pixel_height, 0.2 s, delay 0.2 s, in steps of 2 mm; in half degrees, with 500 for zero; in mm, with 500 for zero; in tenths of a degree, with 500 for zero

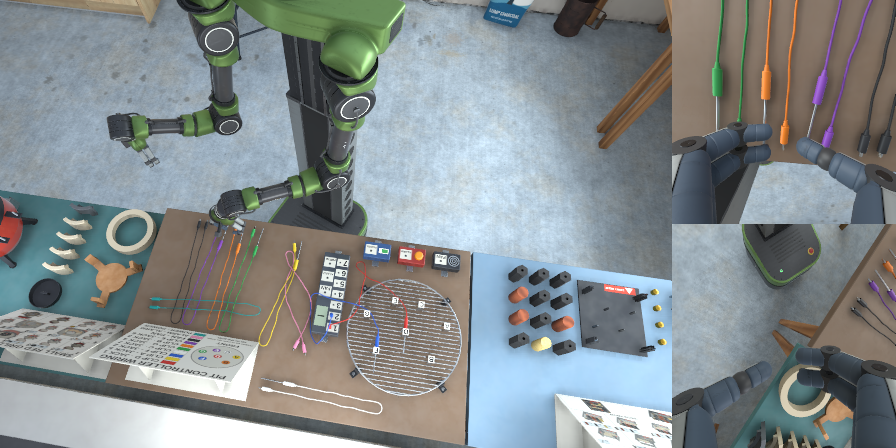R -694 1372 884, 21 97 -14, 48 -23 -85, 23, tips 0 -20 130, 12 20 131, -12 19 130. L -402 1483 642, 4 100 -5, -98 5 19, 23, tips 0 21 129, 12 -20 131, -12 -20 131. Base. Camera 2389, 0 91 41, 100 0 0

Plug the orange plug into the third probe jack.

R153159509500500500501t500500500i500500500m500500500 L231228448504496497499t500500500i500499500m500500500 B500500500
